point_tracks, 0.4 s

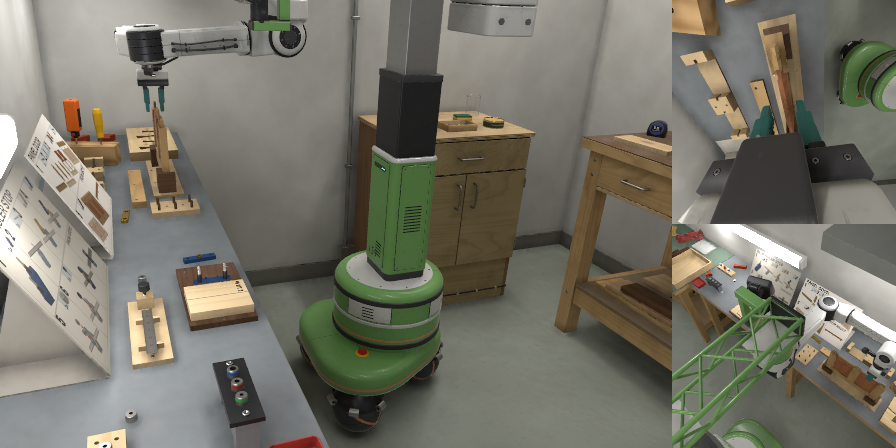R -598 -385 1914, -4 92 38, 94 -10 34, 34. Base. Camera 622, 4 -92 -38
0: (151.0, 69.2, 1.868)
1: (145.3, 106.7, 1.905)
2: (162.4, 106.2, 1.923)
base: (0.000, 0.000, 0.000)

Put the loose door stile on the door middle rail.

0: (132.1, 66.6, 1.814)
1: (123.1, 105.3, 1.847)
2: (147.7, 104.7, 1.872)
